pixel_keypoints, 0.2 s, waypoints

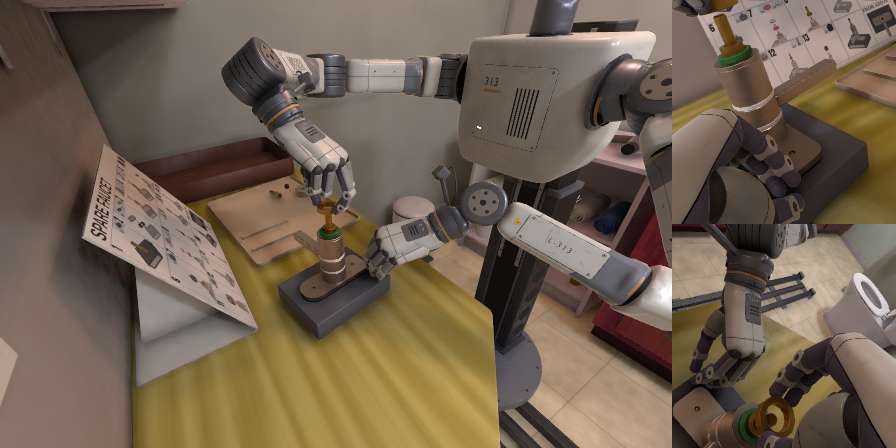R -14 -38 520, 4 84 54, 85 26 -46, 28, tips 15 25 124, 23 68 125, 6 69 125, -10 43 56, -22 42 50. L 85 73 623, -30 61 74, 93 1 36, 5, tips 15 -37 124, 21 -57 125, 4 -57 126, -13 -57 122, -28 -59 109. Base. Camera 1314, -6 -84 -54

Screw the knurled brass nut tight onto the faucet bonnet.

R487385520483482512500490526t501513497i499494499m500493498r500499500l501499501 L568504505548556507534556504t500500501i500500500m500500500r501504499l500500500
